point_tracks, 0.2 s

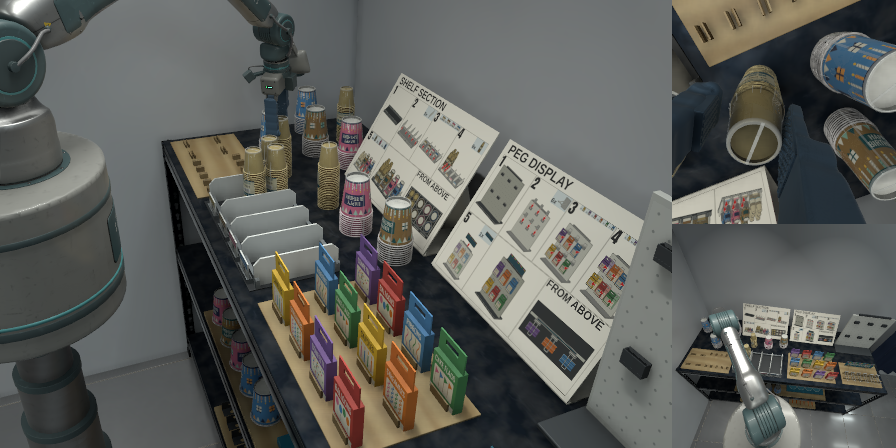R -142 -262 1639, 2 80 60, 27 -58 77, 52. Base. Camera 746, 2 -86 -51
0: (276.8, 78.0, 1.567)
1: (275.4, 127.9, 1.611)
2: (284.8, 115.3, 1.666)
base: (0.000, 0.000, 0.000)

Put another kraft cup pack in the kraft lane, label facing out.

0: (276.7, 78.2, 1.567)
1: (276.2, 127.1, 1.616)
2: (284.0, 116.6, 1.662)
